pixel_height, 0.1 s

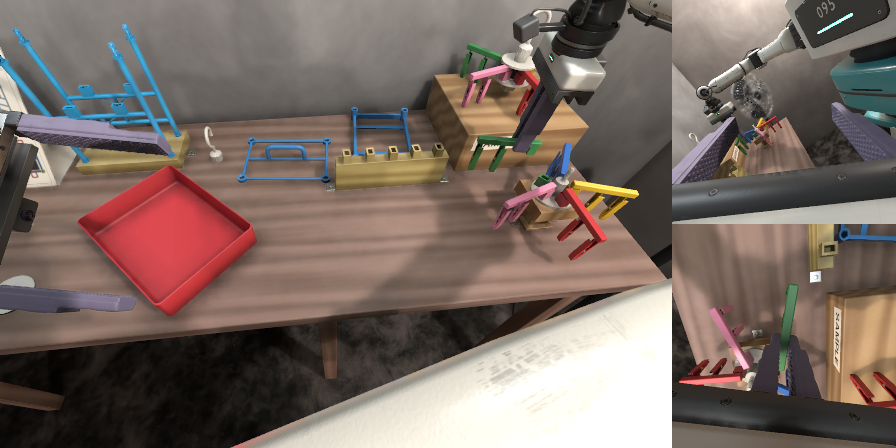R 343 368 469, 2 100 2, 14 -2 99, 11. L -173 209 163, 100 7 -6, -9 40 -91, 128. Base. Head -20 53. Camera 533, 0 80 60, 100 0 0

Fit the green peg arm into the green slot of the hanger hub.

R526141166500518501489 L132218324 B500500500
